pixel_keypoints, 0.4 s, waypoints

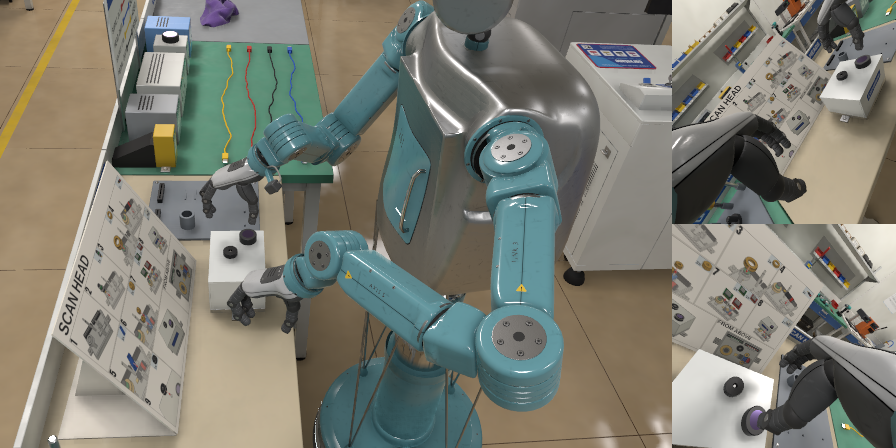R -210 -19 1269, -9 76 64, -97 -21 12, 71, tips 15 4 124, 24 90 125, 6 90 126. L -111 155 1022, -9 76 64, 95 25 -17, 49, tips 15 -15 124, 24 -78 125, 6 -79 125. Base. Camera 1775, 9 -76 -64

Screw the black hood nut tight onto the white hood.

R398361541423434548376434529t500499500i500500500m499500500 L432562500452652500410632500t500500500i500500500m500500500 B500500500
